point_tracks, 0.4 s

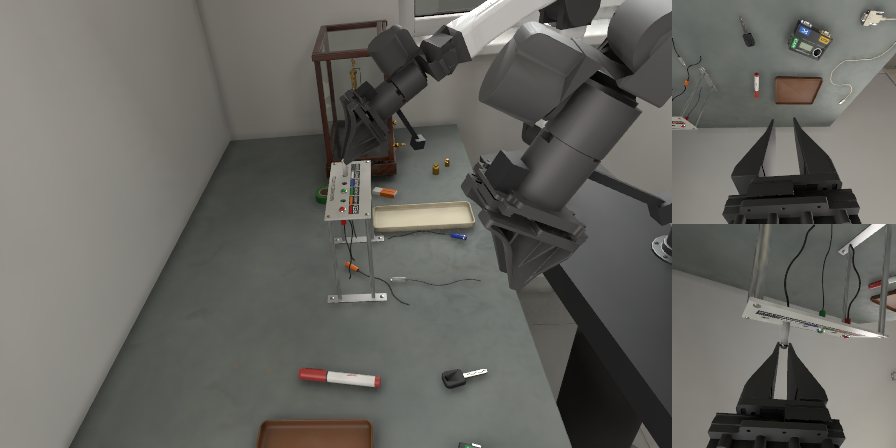R 23 -127 906, -77 62 14, 32 56 -76, 12. L 190 52 503, -40 76 50, 9 58 -81, 25. Camera 1445, -11 -81 -58
0: (396.4, 115.4, 0.889)
1: (344.2, 152.7, 0.918)
2: (349.9, 160.3, 0.894)
10: (589.8, 180.2, 0.443)
11: (522.5, 286.2, 0.485)
12: (505.7, 258.1, 0.521)

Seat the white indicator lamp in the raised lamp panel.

0: (396.6, 119.0, 0.894)
1: (344.4, 155.6, 0.920)
2: (349.5, 162.6, 0.898)
10: (590.3, 180.3, 0.443)
11: (522.7, 286.2, 0.485)
12: (505.9, 258.2, 0.521)
